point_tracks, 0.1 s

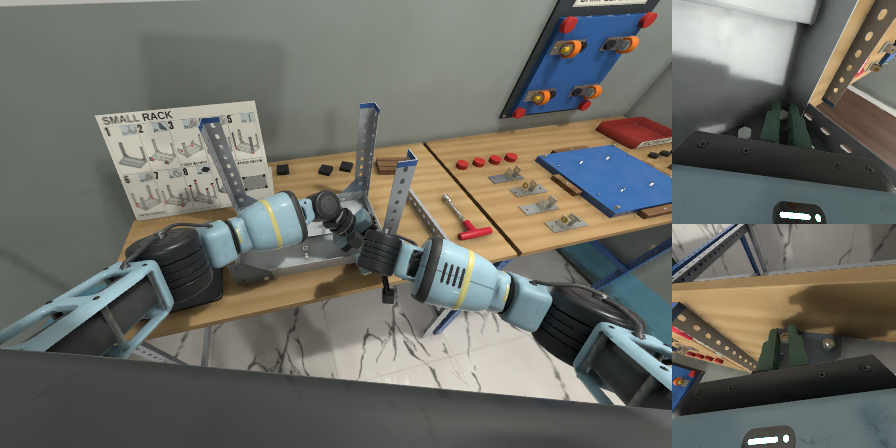R 128 92 652, 24 19 95, -91 38 15, 13. L 117 66 673, 73 51 45, 68 -58 -44, 12. Base. Head 5 49. Camera 574, 0 -66 -75
0: (380.8, 255.1, 0.537)
1: (389.5, 255.6, 0.649)
2: (377.8, 260.1, 0.654)
10: (346.6, 225.1, 0.619)
11: (382.5, 244.2, 0.666)
12: (373.6, 250.5, 0.680)
base: (0.000, 0.000, 0.000)
head: (0.081, 0.850)

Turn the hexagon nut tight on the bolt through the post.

0: (403.3, 250.8, 0.540)
1: (388.2, 258.5, 0.655)
2: (381.1, 259.5, 0.651)
10: (346.9, 224.9, 0.618)
11: (381.0, 245.4, 0.667)
12: (375.4, 249.3, 0.676)
